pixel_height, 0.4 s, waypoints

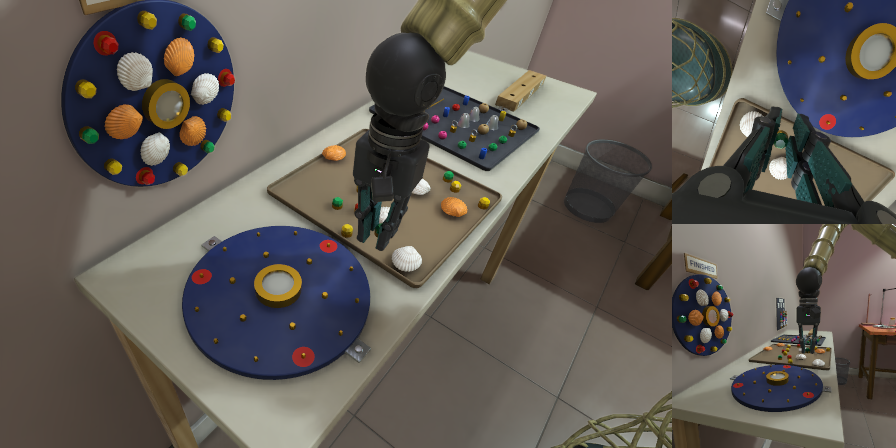R 90 438 461, 0 100 -1, -86 0 50, 18. Base. Camera 523, 4 69 73, 100 -6 0

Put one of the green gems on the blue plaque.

R359272072500500501482 B500500500
